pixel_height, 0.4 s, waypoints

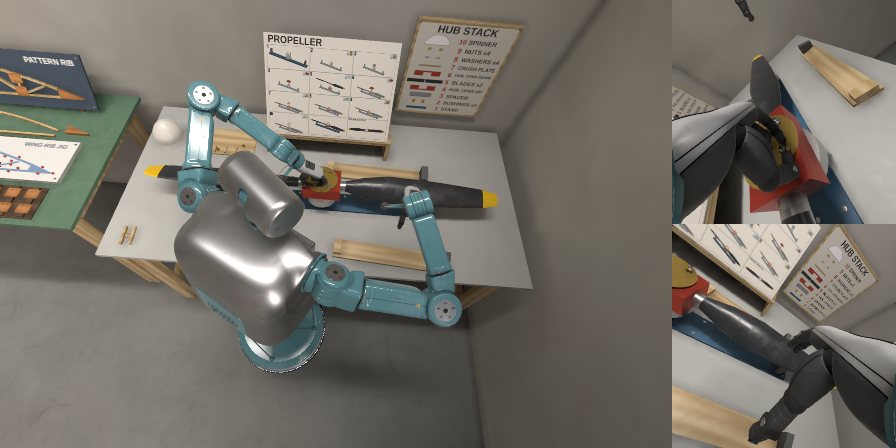R 268 906 549, 0 100 0, 31 0 95, 96, tips 15 -22 118, 21 115 118, 4 117 120. L -44 1031 723, -1 100 0, -100 -1 -4, 6, tips 18 -32 106, 19 -61 108, 6 -44 64. Base. Camera 1199, 4 88 47, 100 -4 0

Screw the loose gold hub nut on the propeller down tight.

R403208293t500500500 L313185168500433501502t500501501i500498500m500500505 B500500500
